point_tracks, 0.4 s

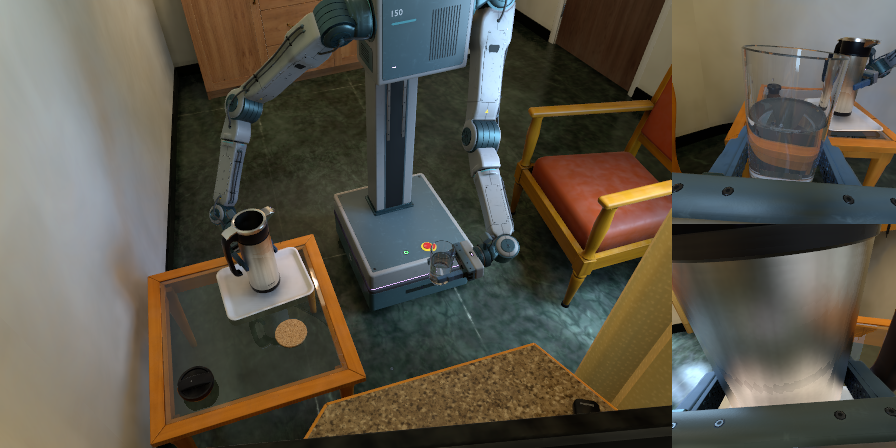R -241 108 1527, 65 67 -35, -75 50 -44, 101. L 289 132 1383, -96 29 -5, -24 -67 70, 61. Camera 1692, -6 -71 -70
0: (237.3, 231.3, 1.569)
1: (274.5, 246.9, 1.553)
2: (243.5, 267.1, 1.500)
10: (474.6, 256.9, 1.389)
11: (430.0, 258.7, 1.411)
12: (440.8, 279.5, 1.355)

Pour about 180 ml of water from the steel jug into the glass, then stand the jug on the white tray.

0: (237.7, 233.2, 1.584)
1: (273.0, 249.9, 1.565)
2: (244.6, 267.9, 1.517)
10: (474.8, 256.5, 1.388)
11: (430.9, 259.6, 1.407)
12: (440.3, 277.8, 1.357)
